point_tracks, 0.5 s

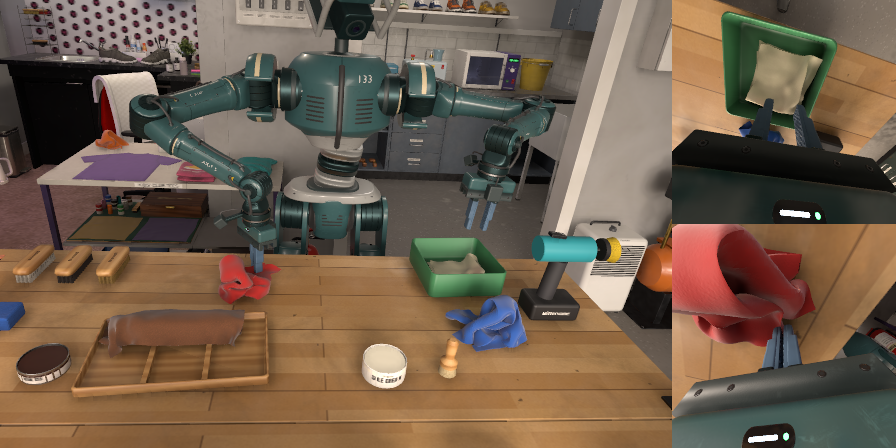R -194 104 1131, -6 91 42, -61 -37 70, 3. L 338 0 1109, -14 90 42, 98 8 17, 30. Base. Camera 604, 6 -90 -43
0: (255.4, 221.0, 1.080)
1: (258.1, 267.4, 1.123)
2: (253.6, 263.4, 1.139)
10: (489.3, 176.3, 1.059)
11: (484.8, 223.9, 1.113)
12: (465.5, 222.3, 1.105)
base: (0.000, 0.000, 0.000)

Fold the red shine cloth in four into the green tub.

0: (255.8, 204.5, 1.060)
1: (258.3, 252.5, 1.102)
2: (254.5, 249.1, 1.116)
10: (490.6, 172.1, 1.045)
11: (483.3, 221.1, 1.097)
12: (463.4, 217.4, 1.092)
